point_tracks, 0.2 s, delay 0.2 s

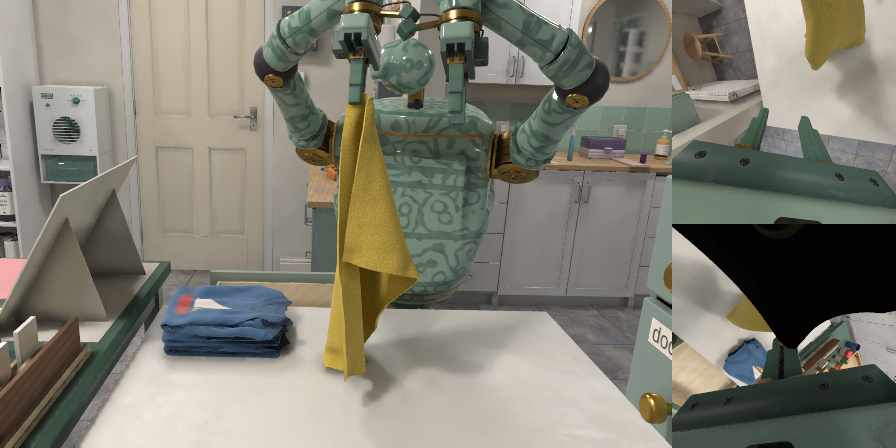R 33 -204 944, -9 98 -17, -25 -19 -95, 3. L 187 -174 898, -6 99 -15, 28 16 95, 43. Base. Camera 1346, 3 -96 -26
0: (361.0, 29.4, 0.964)
1: (356.7, 100.4, 0.954)
2: (353.6, 94.9, 0.933)
10: (458.4, 37.5, 0.915)
11: (457.5, 117.1, 0.928)
12: (454.3, 103.2, 0.868)
base: (0.000, 0.000, 0.000)

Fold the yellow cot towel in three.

0: (374.4, 22.0, 0.950)
1: (363.0, 94.4, 0.948)
2: (360.3, 90.1, 0.929)
10: (502.0, 35.0, 0.894)
11: (483.0, 115.9, 0.928)
12: (481.1, 104.2, 0.861)
base: (0.000, 0.000, 0.001)
